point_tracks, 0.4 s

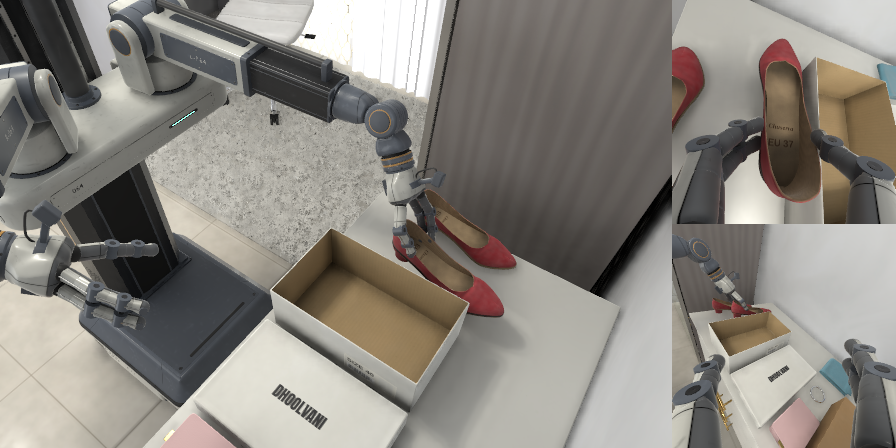R -251 71 650, 92 21 34, 21 47 -86, 126, tips 0 -75 146, 12 74 147, -12 74 147. L 162 34 980, 28 93 23, -56 35 -75, 49, tips 0 38 145, 12 -28 146, -12 -30 146. Camera 891, 0 -66 -75
0: (36.3, 260.7, 0.609)
1: (146.4, 248.8, 0.713)
2: (132.9, 312.7, 0.588)
3: (0.000, -0.075, 0.146)
4: (0.012, 0.074, 0.147)
5: (-0.012, 0.074, 0.147)
10: (402.6, 182.0, 0.953)
11: (410.3, 247.5, 0.954)
12: (425.7, 234.0, 1.006)
13: (0.000, 0.038, 0.145)
14: (0.012, -0.028, 0.146)
15: (-0.012, -0.030, 0.146)

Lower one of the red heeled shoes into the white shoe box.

0: (36.0, 260.6, 0.609)
1: (146.1, 248.8, 0.713)
2: (132.6, 312.6, 0.588)
10: (392.5, 158.4, 0.889)
11: (402.0, 227.4, 0.894)
12: (415.6, 217.2, 0.935)
13: (0.000, 0.005, 0.135)
14: (0.012, -0.004, 0.138)
15: (-0.012, -0.004, 0.138)
